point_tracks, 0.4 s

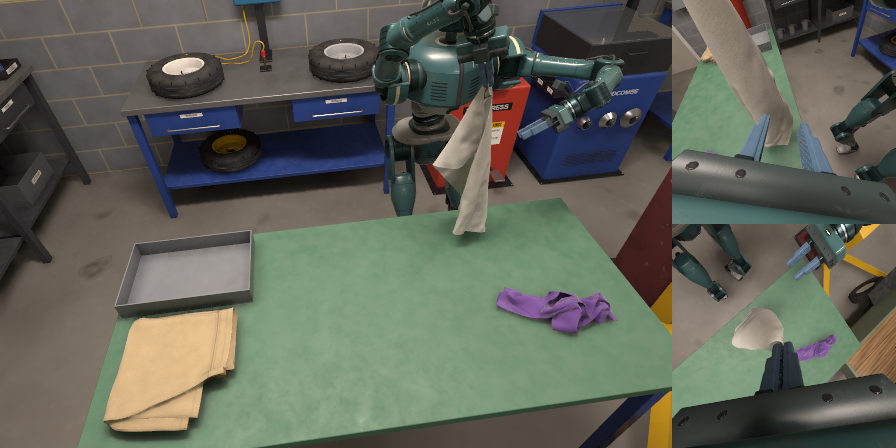R 375 -353 1027, 39 62 69, 88 -1 -48, 2. L 562 -269 1245, -83 45 34, 20 -34 92, 37. Base. Camera 1823, -5 -73 -69
0: (480.0, 34.5, 0.945)
1: (482.5, 80.5, 1.032)
2: (491.8, 78.9, 1.022)
10: (563.7, 111.3, 1.204)
11: (521.0, 131.7, 1.271)
12: (525.2, 134.3, 1.219)
base: (0.000, 0.000, 0.000)

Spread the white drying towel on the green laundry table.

0: (479.8, 33.3, 0.948)
1: (482.7, 80.4, 1.032)
2: (491.2, 78.1, 1.024)
10: (561.1, 115.6, 1.227)
11: (517.6, 131.4, 1.267)
12: (526.6, 135.4, 1.215)
